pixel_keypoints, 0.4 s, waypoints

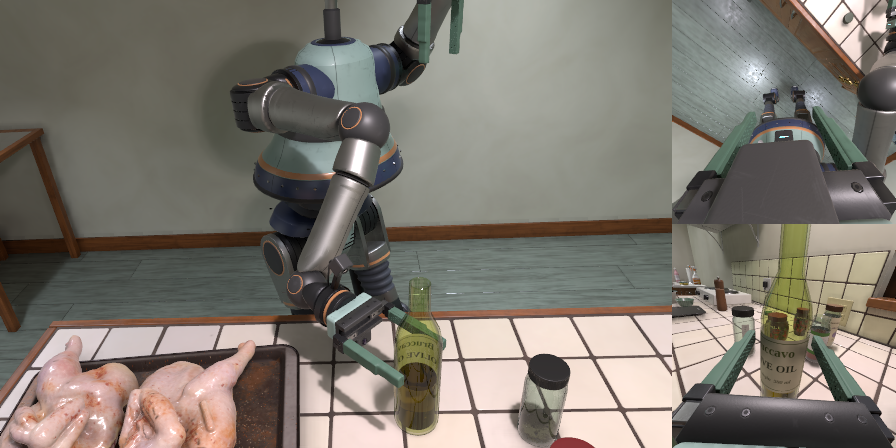R 110 183 702, 69 34 -64, -72 38 -58, 80. L 190 -316 948, 5 87 49, -72 37 -58, 80. Camera 1539, -6 -87 -49

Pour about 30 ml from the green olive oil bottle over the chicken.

R527651487612686486566746485 L605140500
